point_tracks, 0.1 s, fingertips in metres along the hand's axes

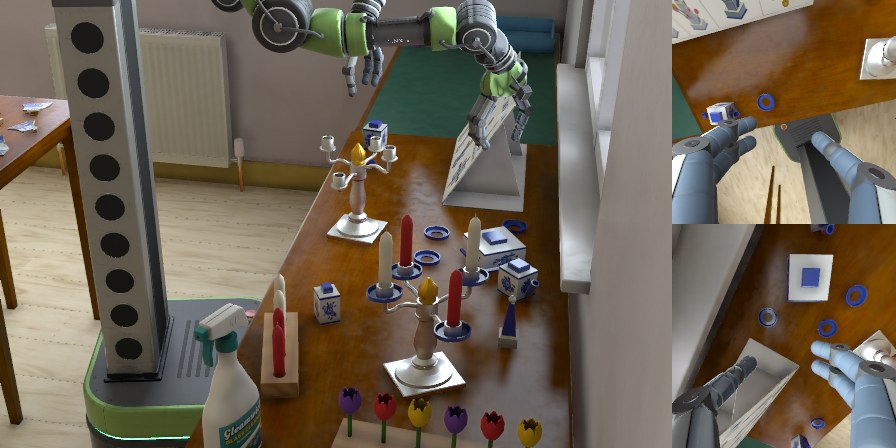R 312 -167 1711, 1 88 47, -90 21 -38, 59, tips 0 -39 145, 12 37 146, -12 38 146. L 55 -303 1928, 0 88 47, -50 41 -76, 60, tips 0 39 146, 12 -38 146, -12 -38 147. Base. Camera 1578, 0 -88 -47
0: (503.3, 75.9, 1.655)
1: (515.2, 132.5, 1.726)
2: (480.8, 139.6, 1.696)
3 thumb: (0.000, -0.039, 0.145)
4 index: (0.012, 0.037, 0.146)
5 middle: (-0.012, 0.038, 0.146)
10: (361.0, 27.7, 1.872)
11: (351.4, 88.0, 1.898)
12: (369.3, 77.3, 1.959)
13 thumb: (0.000, 0.039, 0.146)
14 index: (0.012, -0.038, 0.146)
15 middle: (-0.012, -0.038, 0.147)
base: (0.000, 0.000, 0.000)

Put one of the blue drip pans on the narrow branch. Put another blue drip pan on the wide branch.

0: (502.0, 88.9, 1.666)
1: (514.0, 144.6, 1.738)
2: (479.6, 151.8, 1.708)
10: (360.7, 39.3, 1.883)
11: (351.1, 99.0, 1.909)
12: (369.0, 88.1, 1.970)
13 thumb: (0.000, 0.040, 0.146)
15 middle: (-0.012, -0.037, 0.146)
